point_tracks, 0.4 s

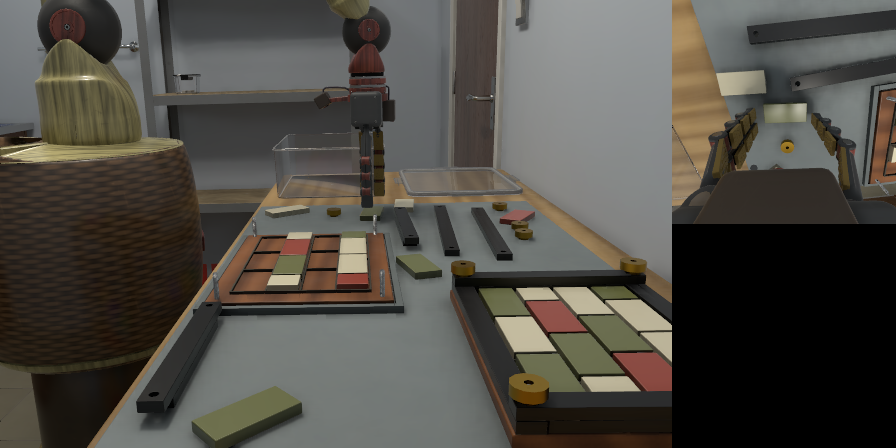R 61 -56 1106, 3 97 24, -15 24 -96, 88. Camera 268, -3 -97 -24
0: (367.4, 124.5, 1.077)
1: (371.6, 186.4, 1.158)
2: (365.8, 198.0, 1.054)

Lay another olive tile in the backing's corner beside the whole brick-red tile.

0: (367.4, 130.9, 1.077)
1: (371.6, 192.3, 1.157)
2: (365.8, 204.6, 1.054)
